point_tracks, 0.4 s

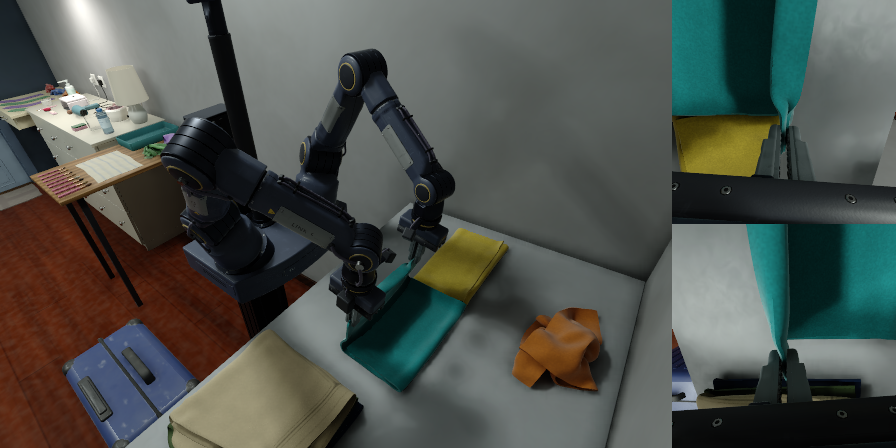R 37 208 797, -5 74 67, 74 48 -47, 5. L 205 85 943, -5 74 67, -74 -47 47, 6. Base. Camera 1600, -8 -81 -58
0: (356.7, 283.0, 0.717)
1: (347.5, 314.2, 0.803)
2: (356.0, 320.9, 0.791)
10: (423.4, 221.4, 0.863)
11: (409.6, 253.2, 0.950)
12: (418.0, 258.4, 0.937)
base: (0.000, 0.000, 0.000)

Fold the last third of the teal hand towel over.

0: (382.4, 308.6, 0.698)
1: (365.8, 333.6, 0.789)
2: (374.2, 341.0, 0.780)
10: (446.3, 240.0, 0.842)
11: (426.2, 267.7, 0.933)
12: (434.1, 273.4, 0.924)
